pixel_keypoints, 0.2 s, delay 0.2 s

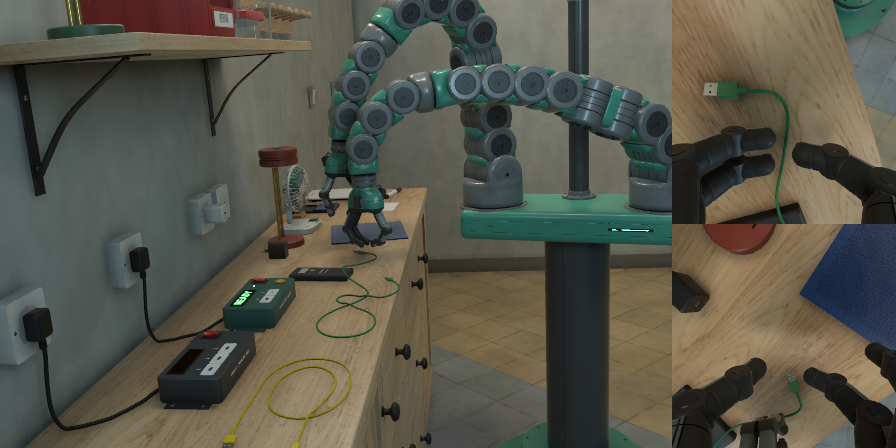R 8 -36 1846, -5 98 21, 80 -9 59, 56, tips 0 -24 145, 12 75 143, -12 24 147. L 80 54 1739, 8 97 22, 79 7 -61, 12, tips 0 15 129, 12 -14 131, -12 -14 131. Camera 1279, -8 -97 -22

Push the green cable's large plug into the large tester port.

R505408500489479499515476501t500500500i500514496m500500499 L529475503539549501526546504t500500500i500500500m500500500
